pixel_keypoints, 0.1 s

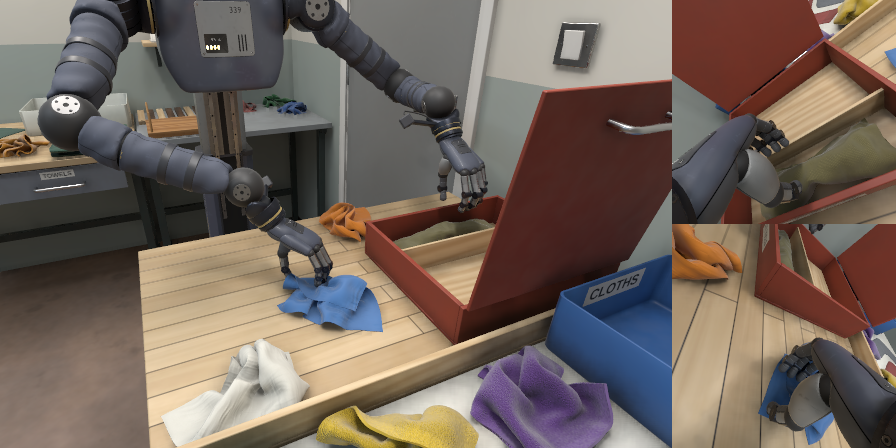R -67 106 852, -1 91 42, 100 2 -2, 43, tips 15 18 124, 21 76 125, 4 76 125, -13 77 122, -28 79 109. L 264 -52 923, -1 89 46, -48 -41 78, 50, tips 15 -14 124, 21 -79 125, 4 -79 125, -13 -79 122, -27 -82 110. Base. Camera 1304, 1 -89 -46

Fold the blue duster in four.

R465498502450576501483577501t500500500i500500500m500501501r500500500l500500500 L624386500604454503628473497t500500500i500500500m500500500r500500500l500500500 B500500500
